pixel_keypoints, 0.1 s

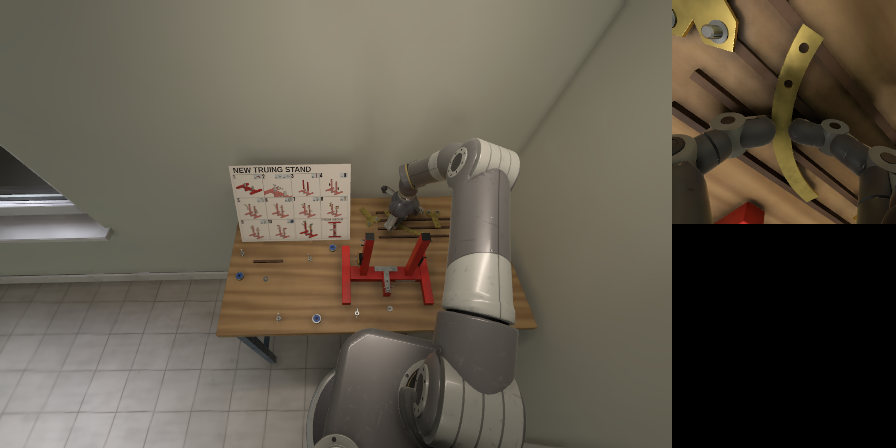R 248 -2 1164, 0 56 83, 73 -57 38, 10, tips 0 -19 158, 30 119 162, 0 14 160, -30 117 164. Base. Camera 981, 0 -55 -83

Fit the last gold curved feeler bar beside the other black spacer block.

R566471499559500501561496497t500508496i500492506m500487493r500492506 B500500500
